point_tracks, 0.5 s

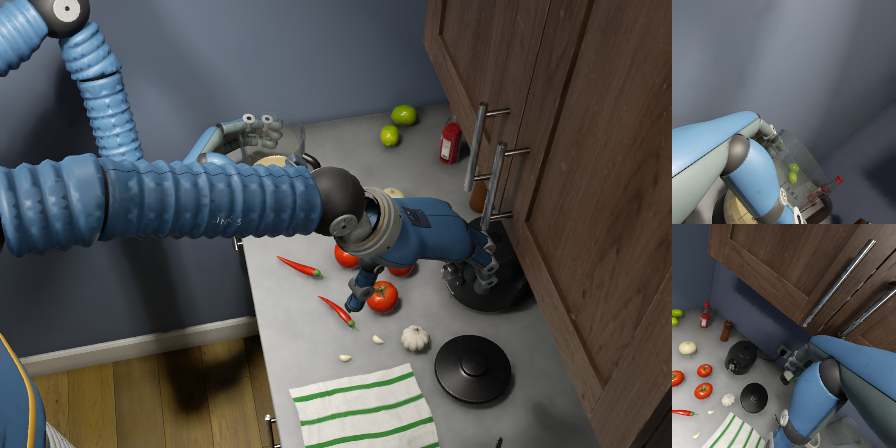R 114 84 1248, 0 62 78, 92 -30 24, 154, tips 26 -17 196, 37 167 199, 7 168 200, -22 168 194. L -132 -149 1781, 98 2 21, 10 80 -59, 131, tips 26 7 198, 37 -152 200, 7 -148 199, -22 -148 193. Camera 2362, 0 -62 -78
0: (417.6, 229.6, 1.154)
1: (358.2, 297.8, 1.226)
2: (462.3, 260.8, 1.269)
3: (0.026, -0.017, 0.196)
4: (0.037, 0.167, 0.199)
5: (0.007, 0.168, 0.200)
6: (-0.022, 0.168, 0.194)
10: (216.7, 150.9, 1.757)
11: (275.4, 180.3, 1.737)
12: (271.1, 127.4, 1.826)
13: (0.026, 0.007, 0.198)
14: (0.037, -0.152, 0.200)
15: (0.007, -0.148, 0.199)
16: (-0.022, -0.148, 0.193)

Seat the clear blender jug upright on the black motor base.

0: (417.5, 229.9, 1.154)
1: (358.3, 298.0, 1.226)
2: (462.3, 260.9, 1.269)
10: (216.8, 151.0, 1.756)
11: (275.2, 176.5, 1.743)
12: (271.5, 131.1, 1.819)
13: (0.027, -0.030, 0.200)
14: (0.037, -0.131, 0.201)
15: (0.007, -0.137, 0.199)
16: (-0.022, -0.141, 0.193)
